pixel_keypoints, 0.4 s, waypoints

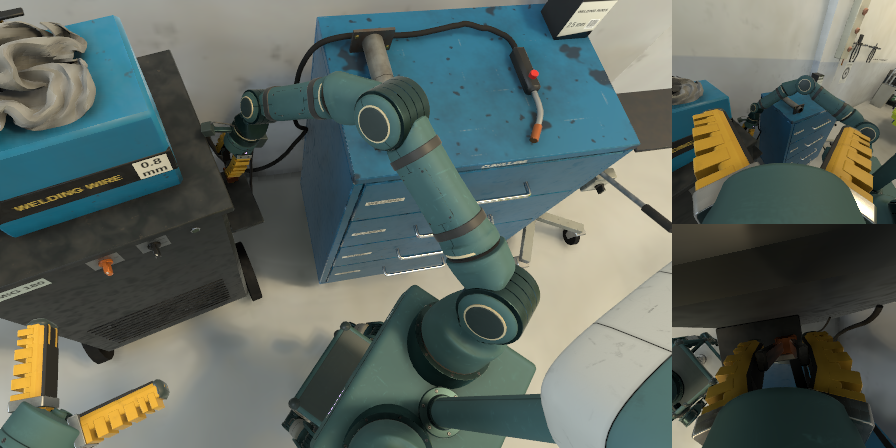R -258 -152 1085, -52 47 71, -40 -87 29, 40. L -223 124 439, 42 -79 44, 89 45 -5, 87. Camera 1887, 12 -36 -92

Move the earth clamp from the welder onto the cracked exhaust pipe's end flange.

R429293363409366375402337374 L180872499320731499221651499
